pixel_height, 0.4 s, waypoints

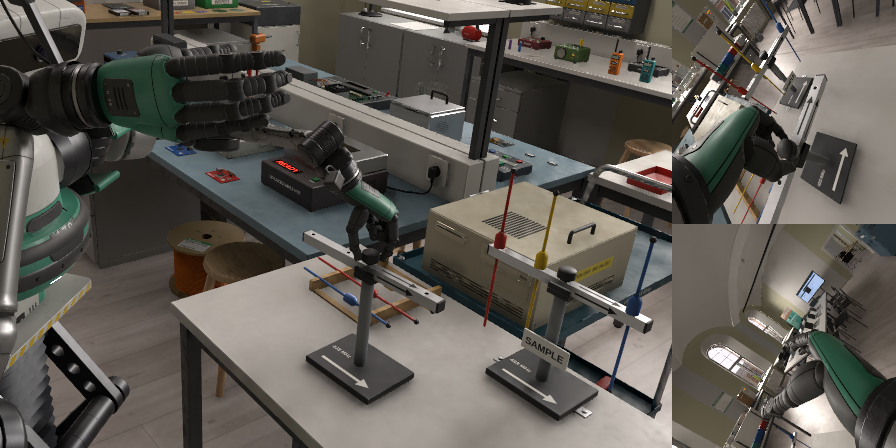R -72 140 654, 86 -15 48, 47 -10 -88, 96, tips 15 -12 123, 21 106 124, 4 106 125, -13 107 122, -28 104 102. L 103 566 1104, -1 100 0, -100 -1 -5, 16, tips 17 -24 124, 16 -67 125, 7 -44 69, -10 -42 62, -21 -40 56. Base. Camera 822, 3 42 91, 100 -7 0

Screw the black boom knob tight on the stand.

R247058682 L371253255500500500484t495482496i504518495m500500500r500500500l500500500
